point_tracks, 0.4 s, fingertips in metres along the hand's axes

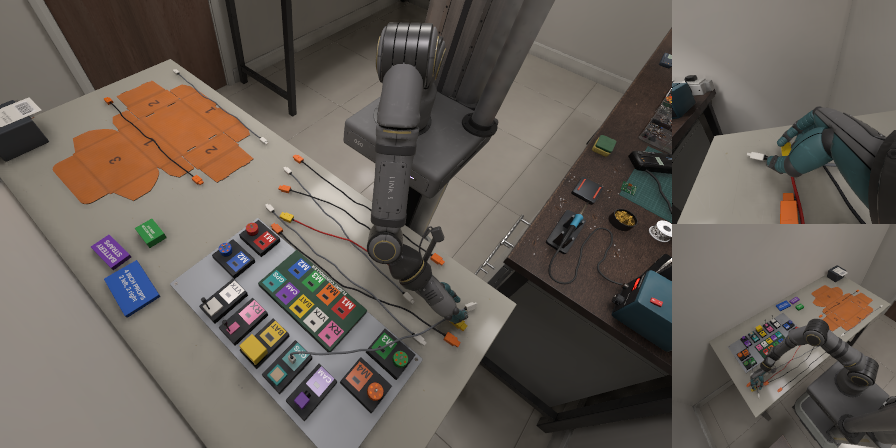R 250 166 710, 66 31 69, 25 77 -58, 9, tips 12 24 105, 13 55 105, 6 37 63. Base. Camera 696, 5 -57 -82
0: (430.8, 295.4, 0.628)
1: (455.6, 298.8, 0.719)
2: (462.2, 312.0, 0.702)
3 thumb: (0.012, 0.024, 0.105)
4 index: (0.013, 0.055, 0.105)
5 middle: (0.006, 0.037, 0.063)
base: (0.000, 0.000, 0.000)

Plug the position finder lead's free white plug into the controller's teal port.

0: (441.2, 296.9, 0.648)
1: (463.7, 299.6, 0.739)
2: (470.5, 312.5, 0.722)
3 thumb: (0.013, 0.024, 0.105)
5 middle: (0.005, 0.037, 0.063)
